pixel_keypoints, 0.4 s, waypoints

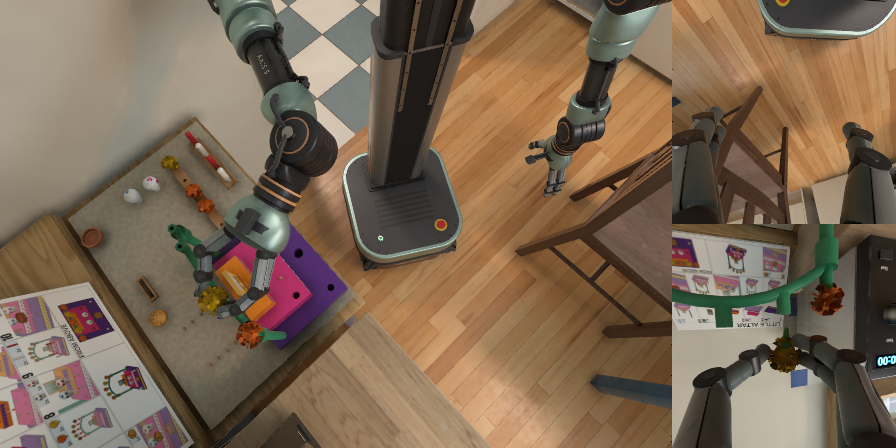R -160 98 484, -51 86 8, 83 52 -20, 25, tips 0 -23 145, 12 16 146, -12 22 146. L 587 -157 1025, 18 24 95, -20 -94 27, 126, tips 0 75 145, 12 -74 147, -12 -74 147. Base. Camera 1592, -7 -30 -95

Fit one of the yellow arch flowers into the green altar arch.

R425497507372600500389619506t500506498i500496499m500495499 L720389501694383501712451500 B500500500
